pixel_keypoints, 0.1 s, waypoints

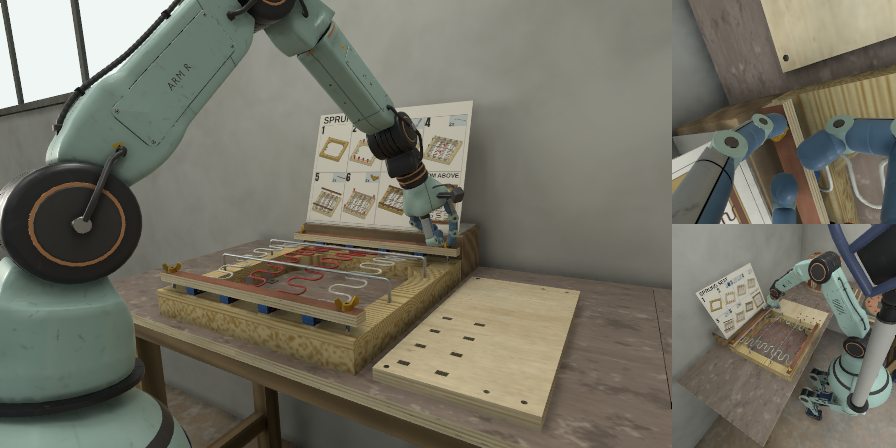R 230 34 874, 50 79 35, -86 51 8, 13, tips 0 -6 149, 17 10 109, -16 9 108. Base. Camera 283, -4 -98 -18

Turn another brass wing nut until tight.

R589452492622514492604530493t500530479i500500500m500500500 B501500500
